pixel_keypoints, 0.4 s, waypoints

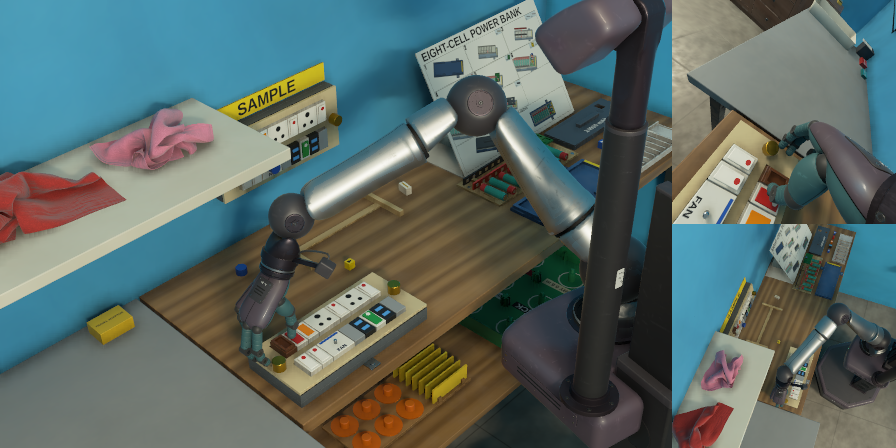R -102 208 1605, 19 72 66, -70 57 -42, 51, tips 15 13 124, 24 81 125, 5 78 125, -10 40 66, -22 39 60. Base. Camera 1148, -5 -82 -57

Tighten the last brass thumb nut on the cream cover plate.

R432630480465678482432721481t500500500i500499500m500503500r500500500l501500500 B500500501
